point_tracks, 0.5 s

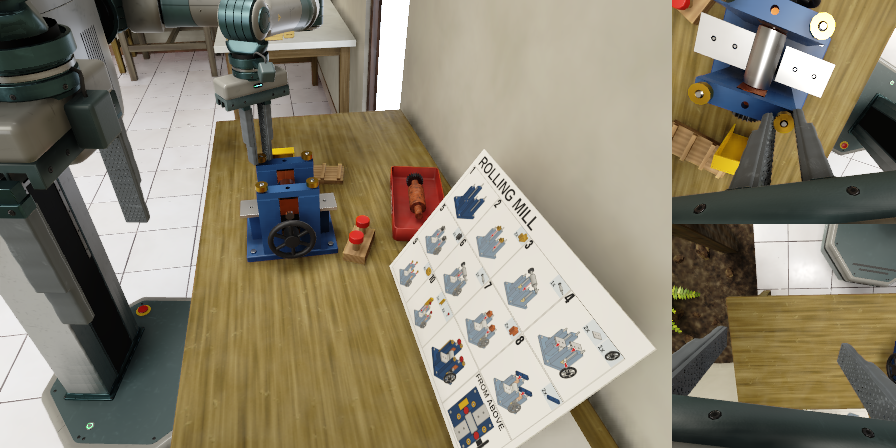R -219 29 425, 0 78 62, 2 -62 78, 128. L -153 -139 894, 0 78 62, -79 37 -48, 22. Base. Camera 1424, 0 -79 -62
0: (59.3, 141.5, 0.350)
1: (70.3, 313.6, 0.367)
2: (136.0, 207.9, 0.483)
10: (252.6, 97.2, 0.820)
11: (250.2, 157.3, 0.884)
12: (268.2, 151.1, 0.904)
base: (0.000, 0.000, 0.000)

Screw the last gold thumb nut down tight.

0: (59.4, 141.5, 0.350)
1: (70.4, 313.6, 0.367)
2: (136.1, 207.9, 0.483)
10: (252.7, 97.2, 0.819)
11: (250.6, 154.5, 0.893)
12: (268.4, 153.7, 0.895)
